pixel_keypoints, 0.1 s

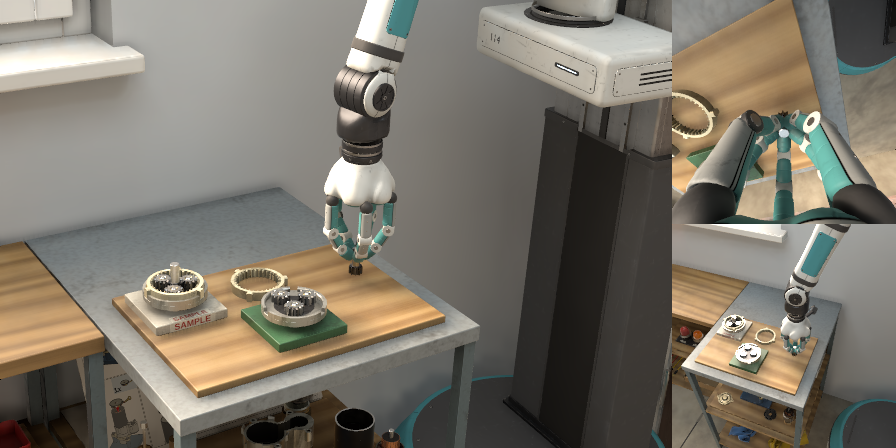R 31 38 1688, -4 90 42, 73 31 -60, 9, tips 0 -12 146, 12 -4 146, 8 10 146, -8 10 146, -12 -4 146. Camera 812, 4 -91 -42

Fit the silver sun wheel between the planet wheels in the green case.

R509406470500516470511523473t500503498i494502496m497496497r504495497l505502497
